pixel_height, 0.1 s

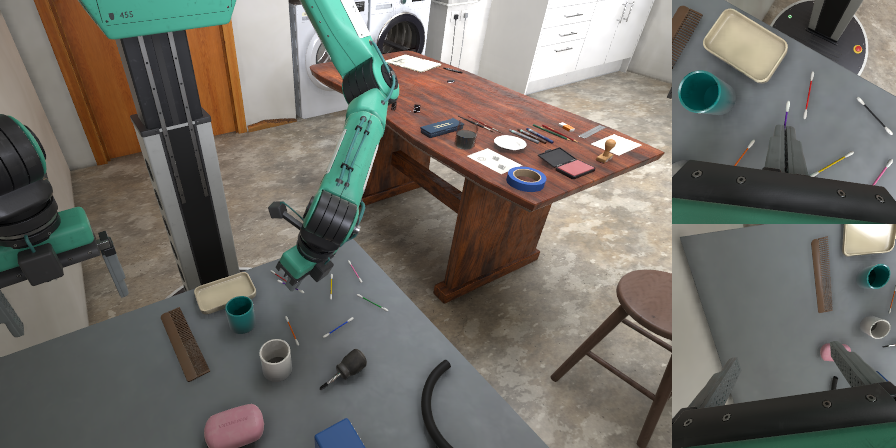R -339 408 374, 0 100 0, 84 0 54, 110. L -87 599 603, -37 91 20, 63 8 77, 1. Camera 650, 0 60 80, 100 1 0

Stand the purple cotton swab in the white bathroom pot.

R070304242500500500500 L291278071486510492499
